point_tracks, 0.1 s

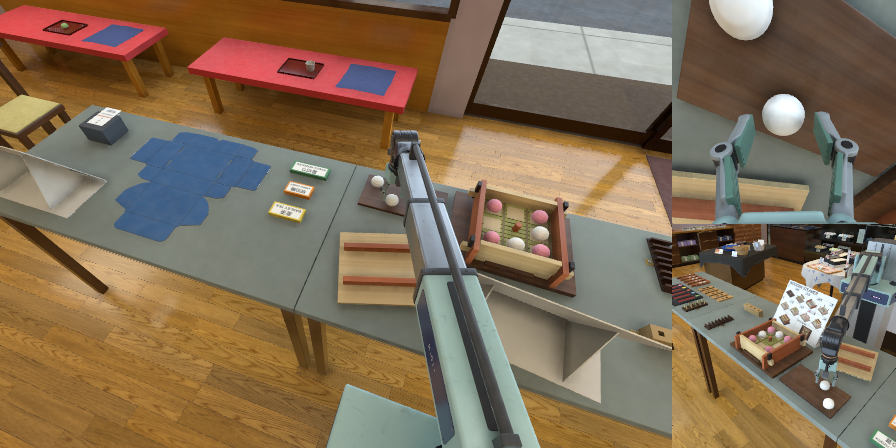R 199 -99 1130, 0 61 79, 98 -14 11, 60. Base. Camera 886, 0 -61 -79
0: (397.5, 169.0, 1.035)
1: (381.1, 196.0, 1.126)
2: (403.2, 193.1, 1.134)
base: (0.000, 0.000, 0.000)

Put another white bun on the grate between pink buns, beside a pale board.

0: (396.6, 173.6, 1.051)
1: (380.5, 199.9, 1.142)
2: (402.3, 196.9, 1.150)
